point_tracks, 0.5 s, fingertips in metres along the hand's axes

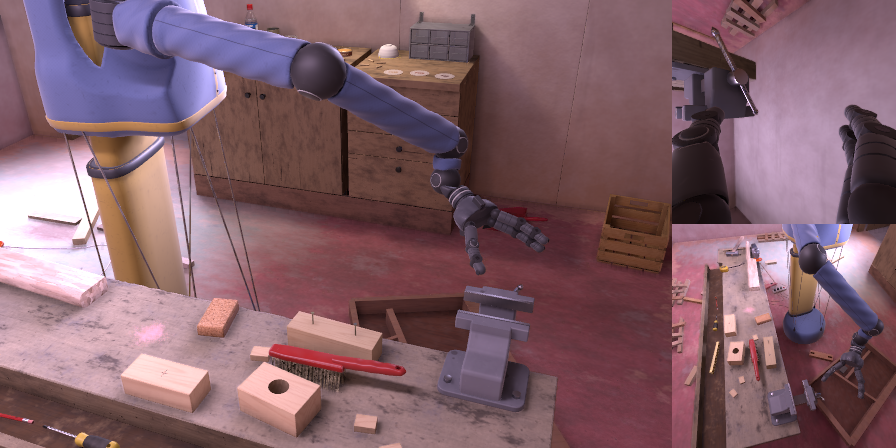R 405 69 1461, 47 69 -54, 88 -31 37, 152, tips 0 -92 177, 15 90 178, -15 90 178. Camera 1775, -3 -87 -49
0: (477.8, 217.4, 1.527)
1: (479.3, 265.2, 1.430)
2: (536.5, 240.9, 1.493)
3 thumb: (0.000, -0.092, 0.177)
4 index: (0.015, 0.090, 0.178)
5 middle: (-0.015, 0.090, 0.178)

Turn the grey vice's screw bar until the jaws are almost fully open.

0: (493.8, 231.3, 1.486)
1: (496.1, 280.7, 1.388)
2: (556.2, 252.4, 1.441)
